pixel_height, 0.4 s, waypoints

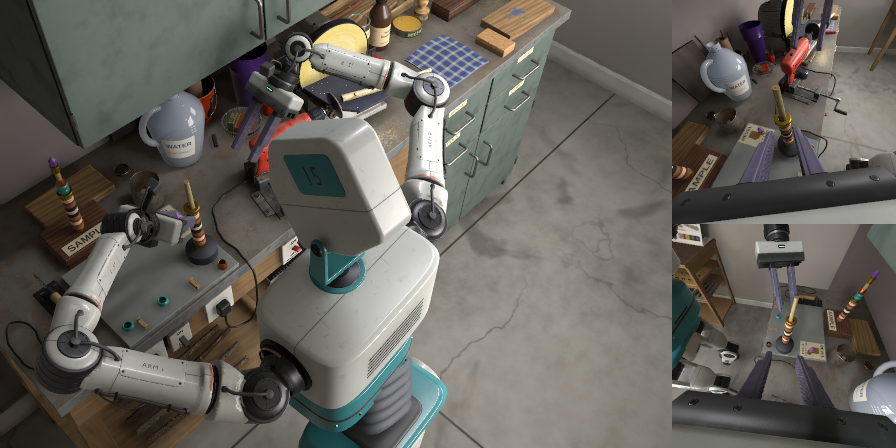R -178 1179 1160, -46 74 -48, -73 0 69, 44. L -313 1241 1009, 23 70 67, 95 0 -33, 35. Base. Camera 1436, 2 78 63, 100 -2 0

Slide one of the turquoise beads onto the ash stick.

R245150257500500500500 L161280088500500500500 B500500500
